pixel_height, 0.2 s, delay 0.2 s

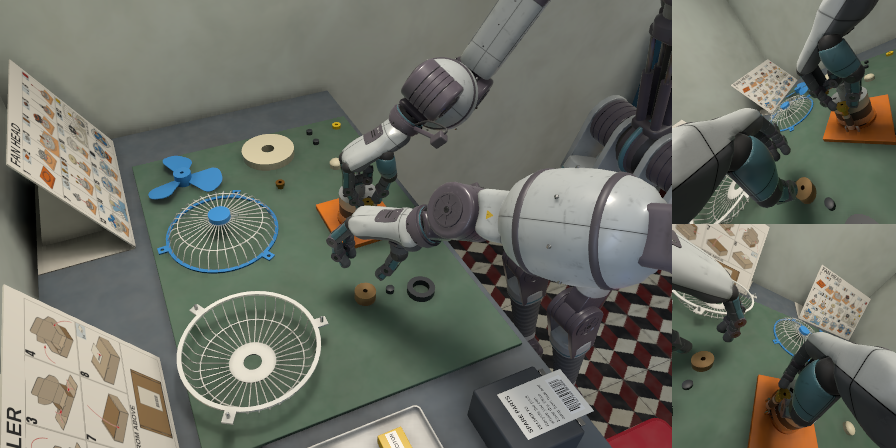R 45 736 865, 1 100 -2, -100 1 -4, 5, tips 12 38 152, 26 72 154, 9 54 81. L 37 741 700, -19 98 9, 89 21 -41, 44, tips 21 -26 153, 34 -90 154, 9 -90 154. Base. Camera 844, -1 68 73, 100 2 0

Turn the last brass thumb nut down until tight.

R365199108502471501504t505498501i500502500m500500503 L364261103500500500499t500500500m500500500 B500500500
